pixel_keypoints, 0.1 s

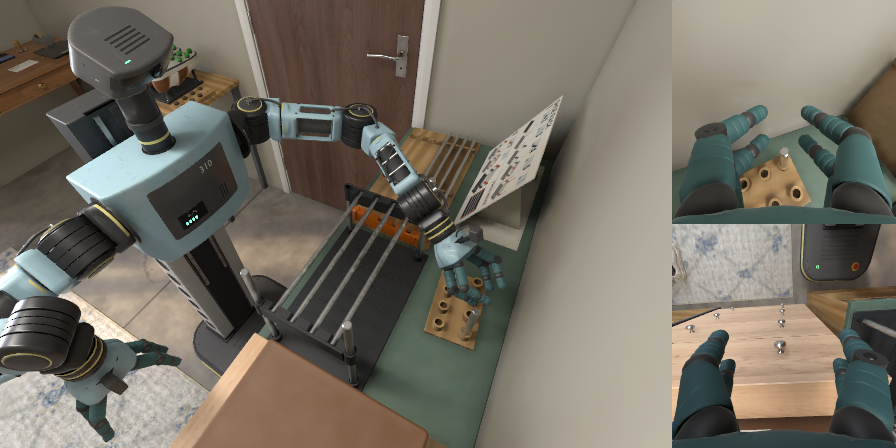R -332 273 566, 7 66 75, 55 -65 52, 112, tips 19 -66 131, 19 66 131, -19 66 131, -19 -66 131. L 297 133 674, 58 81 -9, -77 51 -37, 34, tips 19 25 131, 19 -25 131, -19 -25 131, -19 25 131. Base. Camera 835, -7 -66 -75

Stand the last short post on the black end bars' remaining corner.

R257706500t500500500i500500500m500500500r500500500 L609544535638626537652605533t500499500i500500500m500500500r500500500 B500500500
